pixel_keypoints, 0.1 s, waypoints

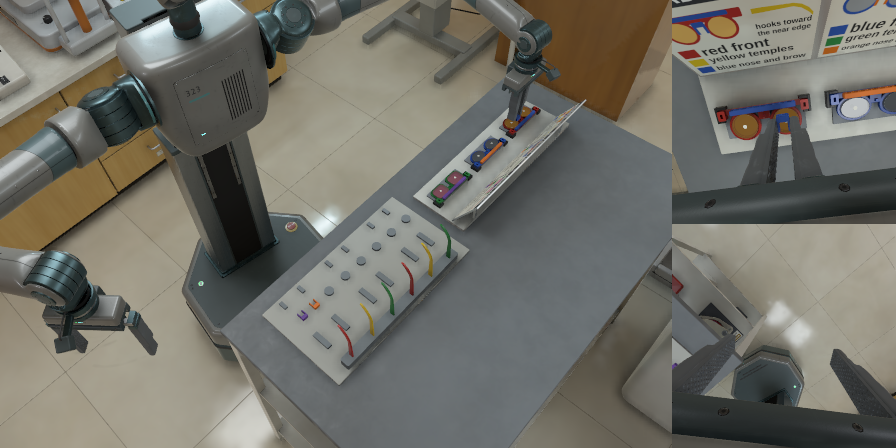R -419 233 1159, 7 57 82, -100 -1 9, 128. L 508 -314 1724, 6 58 81, -69 61 -39, 16. Base. Camera 1316, -7 -58 -81

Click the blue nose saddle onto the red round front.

R257638500319682500245679500 L689283511679334512683328509 B500500500
